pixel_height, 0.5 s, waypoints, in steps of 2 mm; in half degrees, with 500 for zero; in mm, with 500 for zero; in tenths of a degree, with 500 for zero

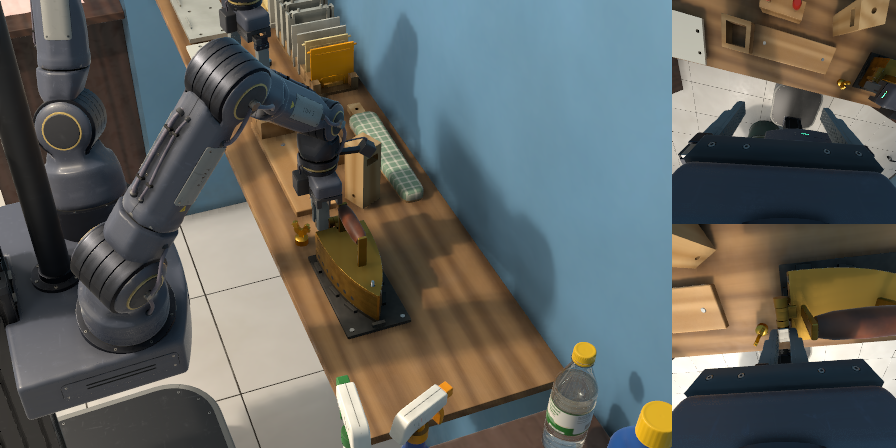R -37 1107 1272, 0 100 0, 34 0 -94, 15. L -169 915 1499, 0 100 0, 48 0 -88, 110. Base. Camera 2018, -1 66 75, 100 1 0

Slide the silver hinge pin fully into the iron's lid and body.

R321218455500500500511 L248061552 B500500500
